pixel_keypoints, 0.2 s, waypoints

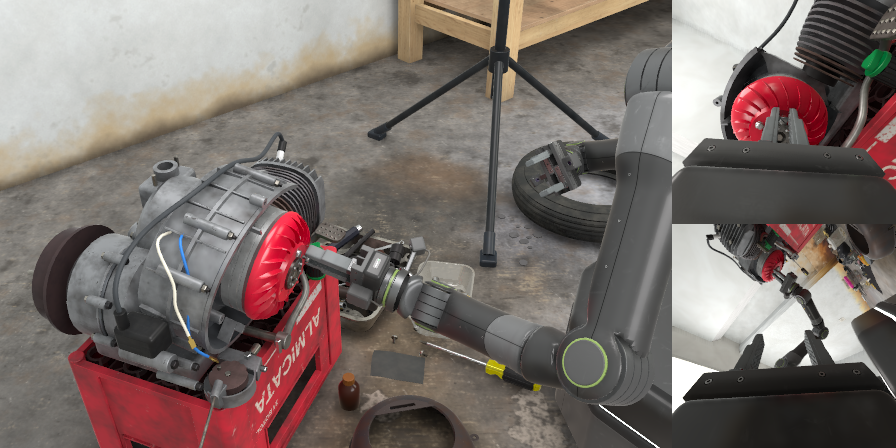R 425 -98 1497, -64 26 -72, 41 91 -4, 58. L -35 53 1153, -91 -36 23, -1 56 83, 13. Camera 1117, -4 -82 -58

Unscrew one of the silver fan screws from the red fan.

R724413500693404500709454500 L546588498480548502474544493
